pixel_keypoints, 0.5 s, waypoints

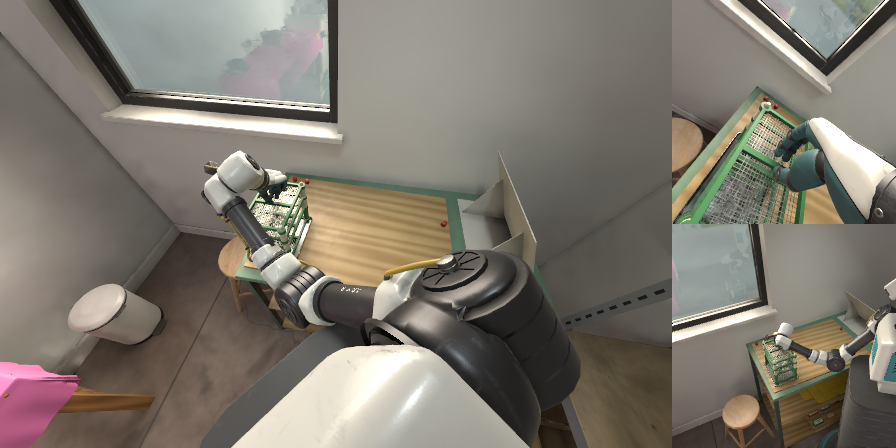R -205 -83 722, -2 60 80, 24 -77 59, 12, tips 14 33 125, 24 60 126, 7 61 126, -10 42 58, -22 41 52. Base. Head -40 52. Camera 754, 0 -62 -78

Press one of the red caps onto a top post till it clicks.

R492400537489452526497438538t501488500i500512499m500511499r500498509l501498506 B500500500
